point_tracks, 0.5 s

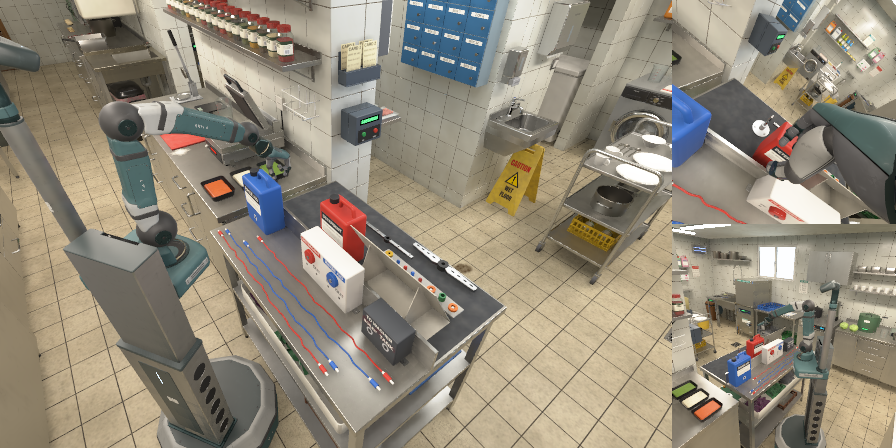R -211 -185 1355, -5 74 67, 81 -36 46, 17, tips 15 25 124, 15 69 125, 6 43 74. Base. Camera 1138, 1 -77 -64
0: (276.9, 145.4, 1.274)
1: (274.5, 175.1, 1.347)
2: (283.1, 172.2, 1.363)
3: (0.015, 0.025, 0.124)
4: (0.015, 0.069, 0.125)
5: (0.006, 0.043, 0.074)
base: (0.000, 0.000, 0.000)

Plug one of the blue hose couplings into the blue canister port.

0: (258.7, 166.3, 1.337)
1: (255.6, 194.3, 1.403)
2: (263.5, 191.3, 1.424)
5: (0.006, 0.043, 0.073)
